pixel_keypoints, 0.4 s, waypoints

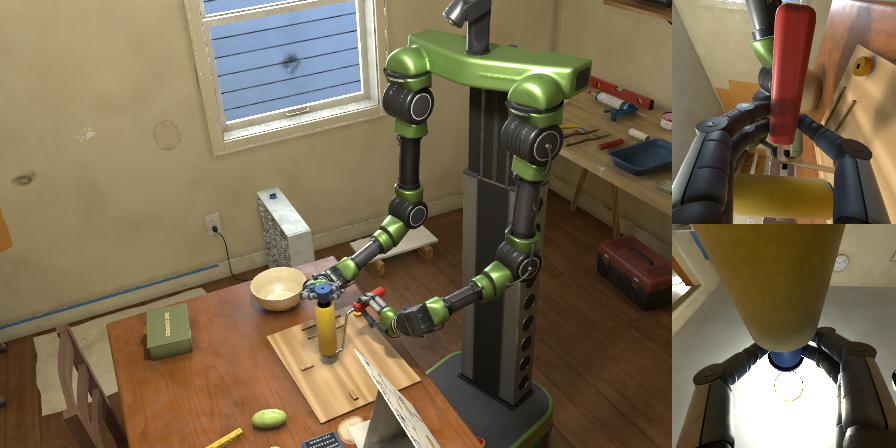R -38 202 1928, 17 5 -98, 98 -15 16, 29, tips 0 -22 144, 12 24 146, -12 24 146. L 83 249 2065, -68 -35 64, 6 85 53, 23, tips 0 21 144, 12 -20 146, -12 -20 146. Base. Camera 2166, -8 -86 -51

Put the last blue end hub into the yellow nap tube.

R480599503482609504490608502t500507498i500493498m500493498 L554646500526625498526614502t500473487i500524490m500524489 B500500500
